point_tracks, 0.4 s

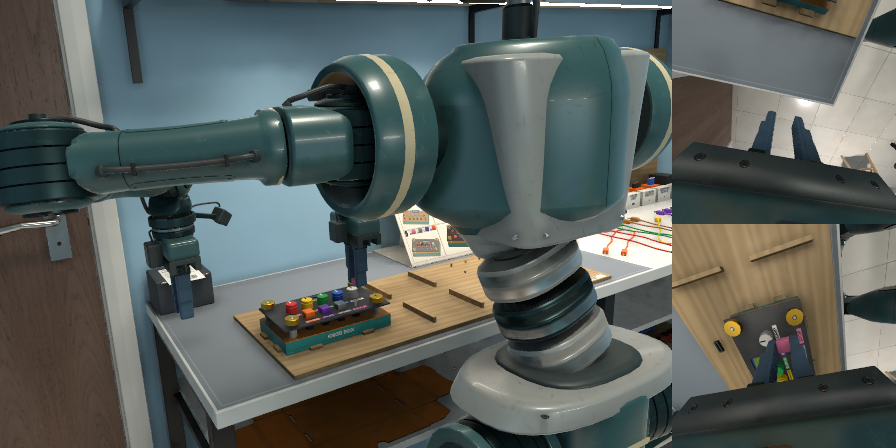R 39 100 1035, 6 97 24, 45 19 -88, 17. L -241 132 882, 6 97 24, 47 18 -86, 24. Base. Camera 448, -6 -97 -24
0: (352.8, 213.9, 1.006)
1: (351.5, 273.9, 1.051)
2: (361.1, 279.4, 1.018)
10: (173.3, 233.5, 0.853)
11: (186.4, 310.9, 0.863)
12: (179.8, 302.2, 0.901)
base: (0.000, 0.000, 0.000)

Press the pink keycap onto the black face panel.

0: (350.9, 218.3, 0.993)
1: (351.3, 280.3, 1.030)
2: (356.7, 283.3, 1.013)
10: (173.2, 233.6, 0.853)
11: (186.2, 311.0, 0.863)
12: (179.7, 302.4, 0.900)
